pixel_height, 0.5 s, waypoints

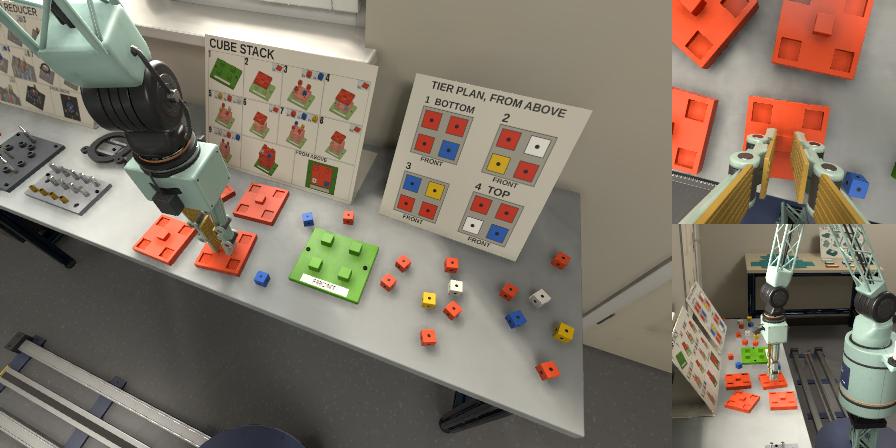R -263 576 378, 0 100 0, 97 0 -25, 19. Camera 619, -3 81 59, 100 4 0

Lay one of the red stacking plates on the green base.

R237231084500503500492
